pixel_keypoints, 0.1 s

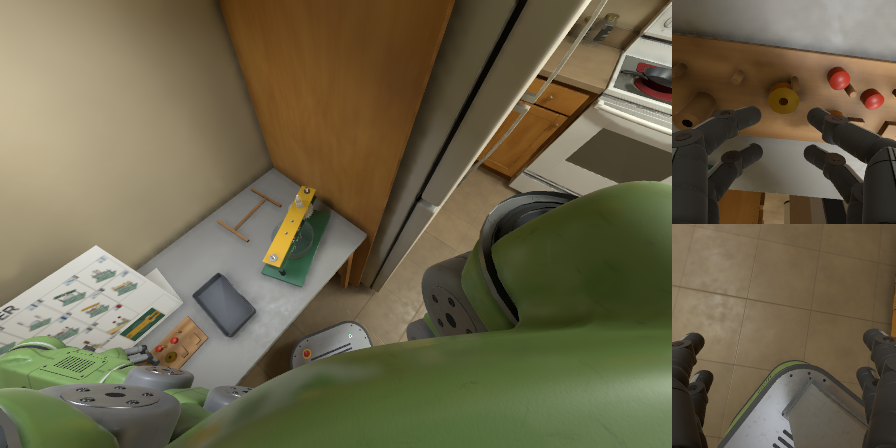R 313 692 865, 37 69 62, -49 71 -50, 126, tips 18 -74 147, 18 74 147, -18 74 147, -18 -74 147. L -542 419 629, 21 59 78, 52 -74 42, 37, tips 18 26 146, 18 -27 146, -18 -27 147, -18 26 147. Base. Head -20 60. Camera 1661, 0 -50 -87

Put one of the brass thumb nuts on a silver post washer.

R575755500i500500500m500500500r500500500 L271714531322703528302737524t500500500i500500500m500501500r500500500 B500500500
